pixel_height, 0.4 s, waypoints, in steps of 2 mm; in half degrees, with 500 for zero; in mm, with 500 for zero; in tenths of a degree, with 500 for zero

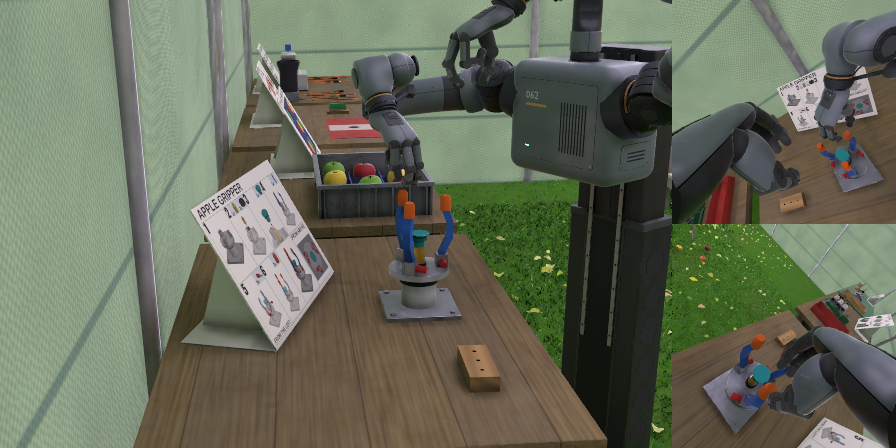R 129 392 1595, 2 100 4, 40 3 -92, 33, tips 17 22 124, 26 72 124, 6 71 125, -13 41 66. L 245 188 1513, -1 100 0, 97 1 22, 32, tips 17 -22 123, 26 -71 124, 6 -71 124, -13 -40 67. Base. Camera 1510, -1 29 96, 100 2 0

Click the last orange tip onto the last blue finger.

R403168567500500500518t499488500i501511500m500512500r500500500 L470078661t500500500i500500500m500500500r500500500 B499500500
